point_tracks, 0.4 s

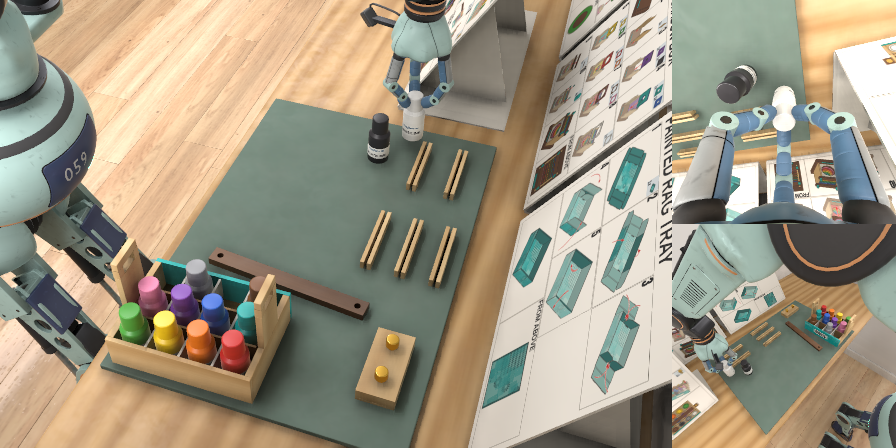R 127 -204 1203, -1 69 72, 87 -35 35, 20, tips 0 -18 146, 16 9 146, -16 9 145. Base. Camera 821, 2 -70 -72
0: (421.6, 29.0, 1.117)
1: (404.1, 98.9, 1.196)
2: (425.2, 91.5, 1.210)
3: (0.000, -0.018, 0.146)
4: (0.016, 0.009, 0.146)
5: (-0.016, 0.009, 0.145)
base: (0.000, 0.000, 0.000)

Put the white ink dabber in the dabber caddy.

0: (412.0, -12.2, 1.043)
1: (397.1, 63.2, 1.126)
2: (412.3, 59.7, 1.133)
3: (0.000, -0.007, 0.141)
4: (0.002, 0.001, 0.139)
5: (0.000, 0.000, 0.138)
